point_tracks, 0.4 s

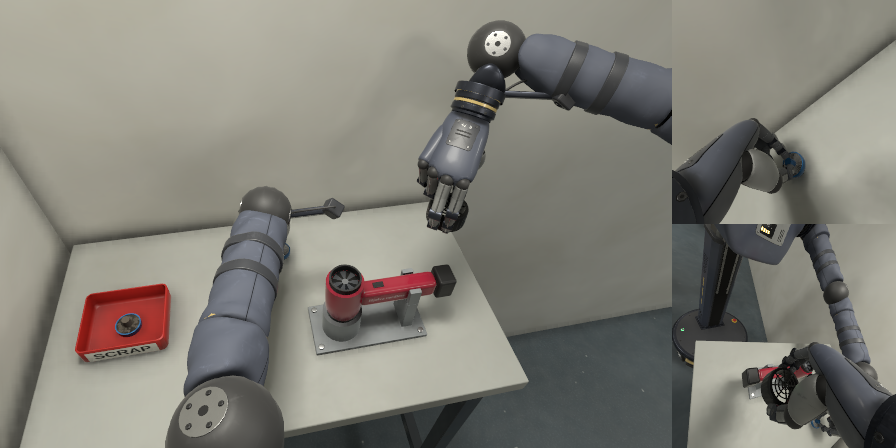R 167 -22 637, -4 68 73, -47 63 -62, 50, tips 16 14 124, 24 79 126, 6 80 125, -10 43 56, -22 41 51. L -110 38 815, -4 68 74, 18 73 -66, 0, tips 15 -36 124, 17 -58 125, 6 -44 65, -10 -41 58, -21 -40 53. Base. Camera 658, 4 -68 -73
0: (469.1, 141.6, 0.549)
1: (454.7, 194.2, 0.658)
2: (440.1, 223.2, 0.615)
3: (0.016, 0.014, 0.124)
4: (0.024, 0.079, 0.126)
5: (0.006, 0.080, 0.125)
6: (-0.010, 0.043, 0.056)
7: (-0.022, 0.041, 0.051)
10: (272.7, 197.3, 0.727)
11: (277.5, 247.0, 0.808)
12: (276.6, 239.0, 0.821)
13: (0.015, -0.036, 0.124)
14: (0.017, -0.058, 0.125)
15: (0.006, -0.044, 0.065)
16: (-0.010, -0.041, 0.058)
17: (-0.021, -0.040, 0.053)
base: (0.000, 0.000, 0.000)

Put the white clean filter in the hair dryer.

0: (469.1, 141.6, 0.549)
1: (453.3, 197.1, 0.653)
2: (441.7, 220.0, 0.619)
3: (0.016, 0.039, 0.119)
4: (0.023, 0.068, 0.124)
5: (0.006, 0.067, 0.122)
7: (-0.021, 0.041, 0.051)
10: (276.8, 168.9, 0.658)
11: (281.9, 226.7, 0.739)
12: (281.1, 218.3, 0.753)
13: (0.017, -0.051, 0.118)
14: (0.019, -0.043, 0.119)
15: (0.006, -0.045, 0.063)
16: (-0.011, -0.042, 0.056)
17: (-0.021, -0.040, 0.051)
